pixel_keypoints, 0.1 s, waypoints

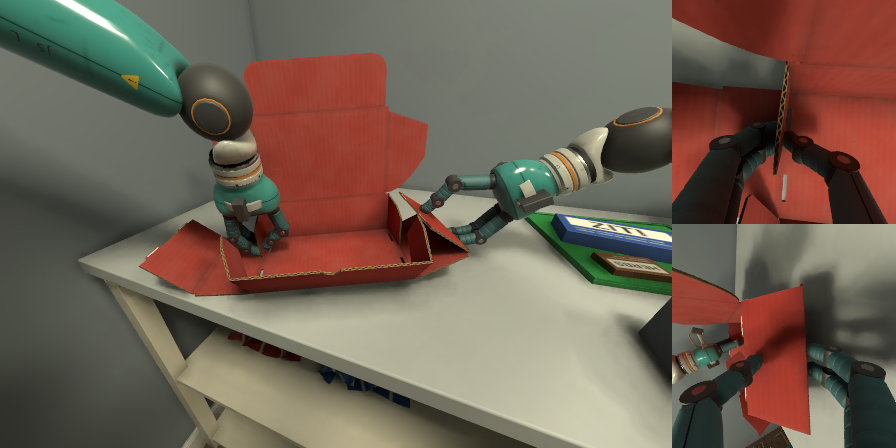R 172 -5 374, -79 39 47, 59 70 40, 46, tips 0 -33 146, 12 31 147, -12 31 147. L -131 36 405, -3 68 73, 100 -4 7, 0, tips 0 5 142, 12 -8 145, -12 -9 147. Base. Head 0 28. Camera 1066, 0 -88 -47

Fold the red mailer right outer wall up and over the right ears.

R680440499588468499603508494t500501499i500499500m500500500 L412459524434535515423535515t500474483i500525487m500528484 B500500501
